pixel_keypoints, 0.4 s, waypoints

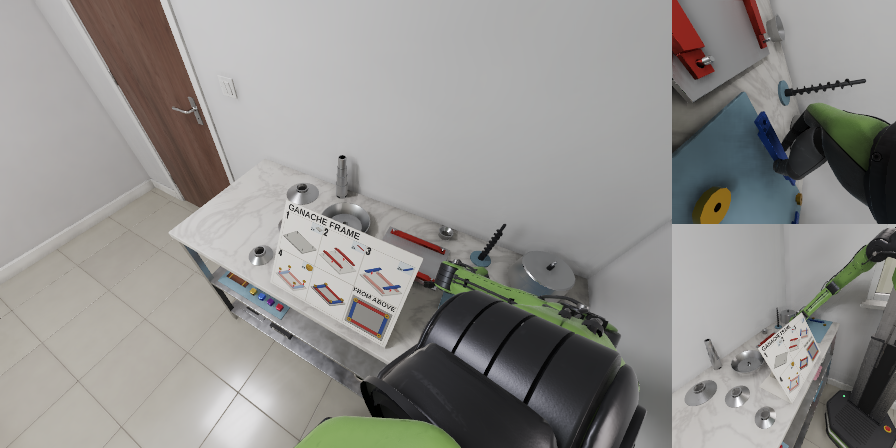R 451 220 823, 56 76 35, 52 -64 56, 6, tips 15 32 124, 16 61 126, 6 44 65, -10 42 57. Base. Head -38 48. Camera 805, 0 -67 -74

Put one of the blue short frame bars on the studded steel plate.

R622555475638593493637587489t502515496i503485495m500500498r500501499
